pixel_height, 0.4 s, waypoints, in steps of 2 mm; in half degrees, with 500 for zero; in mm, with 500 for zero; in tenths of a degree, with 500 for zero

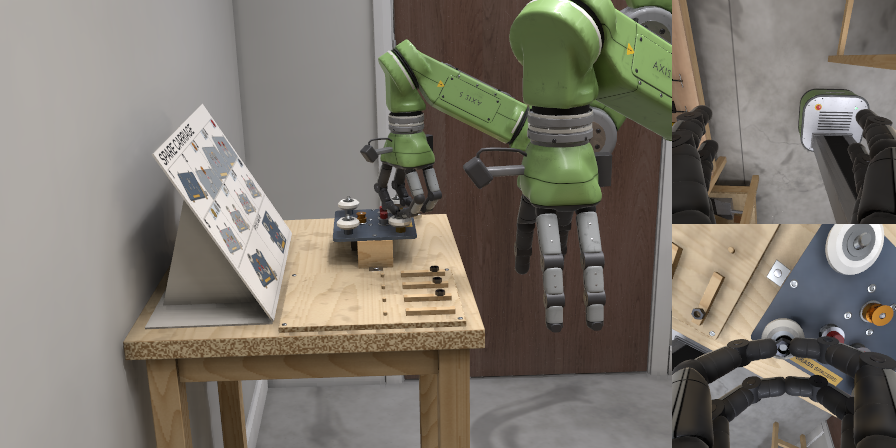R 104 435 1421, 0 100 0, -57 0 82, 8, tips 18 -12 130, 18 12 131, -18 7 128, -18 -6 128. L 203 326 799, 0 100 0, 1 0 100, 126, tips 18 74 147, 18 -74 147, -18 -74 147, -18 74 147. Base. Camera 1336, -1 30 95, 100 5 0

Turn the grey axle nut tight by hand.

R404214450500447500502t500499500i500501500m500501500r500499500 L554286505 B500500500
